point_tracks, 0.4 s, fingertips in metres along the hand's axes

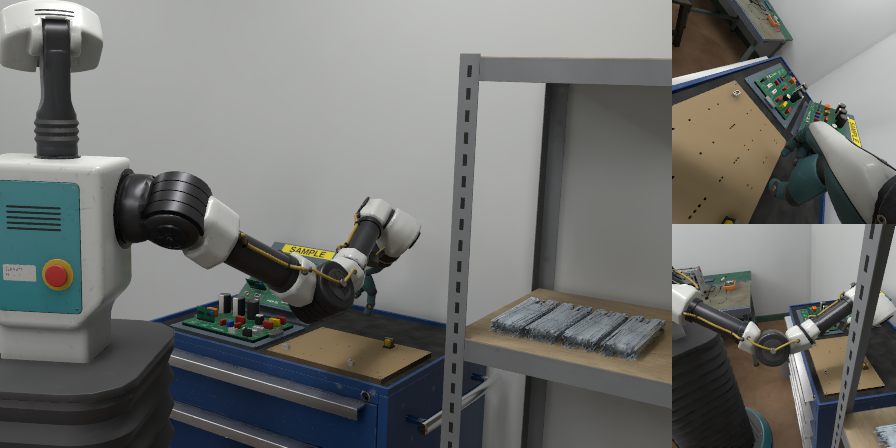R 47 187 1873, 5 93 37, -88 -13 45, 22, tips 15 21 124, 15 73 126, 7 44 74, -10 40 66, -21 39 59. Base. Camera 590, 3 -98 -18
0: (353.7, 257.9, 1.829)
1: (364.5, 308.8, 1.864)
2: (347.7, 305.5, 1.883)
3 thumb: (0.015, 0.021, 0.124)
4 index: (0.015, 0.073, 0.126)
5 middle: (0.007, 0.044, 0.074)
6 ring: (-0.010, 0.040, 0.066)
7 little: (-0.021, 0.039, 0.059)
base: (0.000, 0.000, 0.000)

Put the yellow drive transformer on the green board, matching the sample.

0: (382.9, 270.8, 1.803)
1: (392.7, 323.3, 1.832)
2: (376.3, 319.3, 1.854)
6 ring: (-0.010, 0.041, 0.065)
